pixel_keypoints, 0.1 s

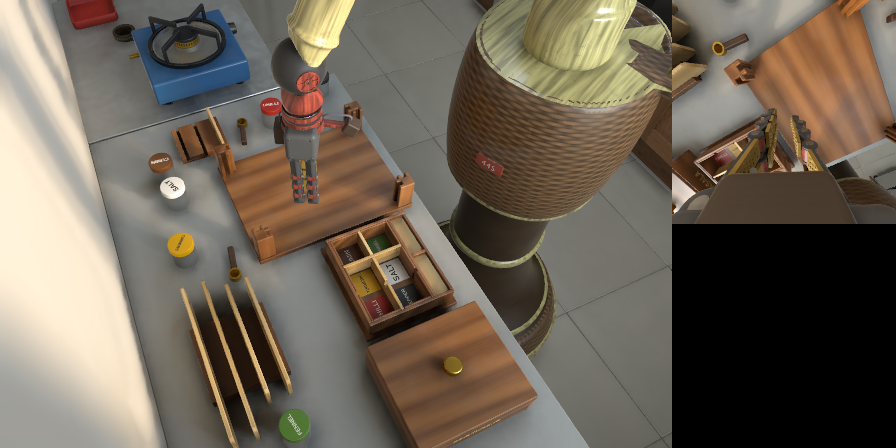R -54 -67 1025, 0 59 81, 6 -81 59, 22. Base. Camera 917, 0 -58 -82

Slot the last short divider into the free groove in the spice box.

R449352526450432525456408523 B500500500
